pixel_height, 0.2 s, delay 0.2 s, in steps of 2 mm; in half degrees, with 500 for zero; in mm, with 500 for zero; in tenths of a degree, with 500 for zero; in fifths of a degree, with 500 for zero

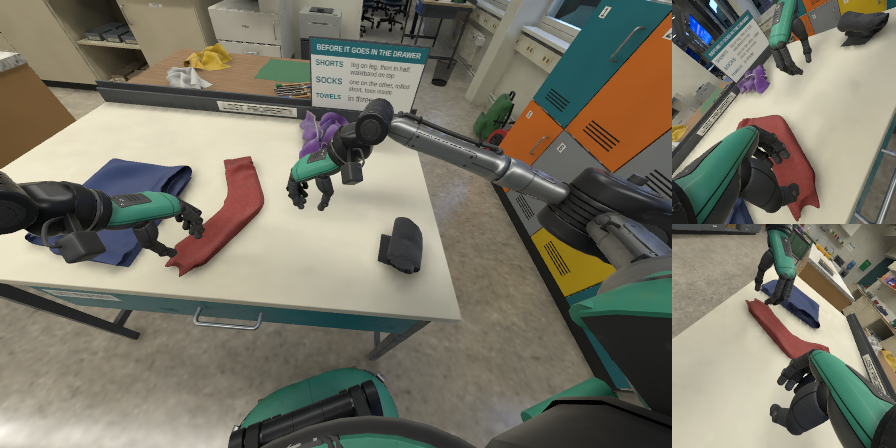R -34 366 340, 1 100 -1, -98 1 19, 28, tips 15 25 124, 21 68 126, 4 68 126, -13 69 122, -27 70 109. L -271 375 238, 0 100 0, -53 0 -85, 36, tips 15 -21 124, 21 -72 125, 4 -73 125, -13 -73 121, -28 -74 109. Base. Head -17 41. Camera 1226, 5 79 62, 100 -6 0

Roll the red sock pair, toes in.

R310203430500500500499t500501501i500500500r500500500l500500500 L187244417500498500499t500500499i500501501m500500500r500500500l500500500 B500500500
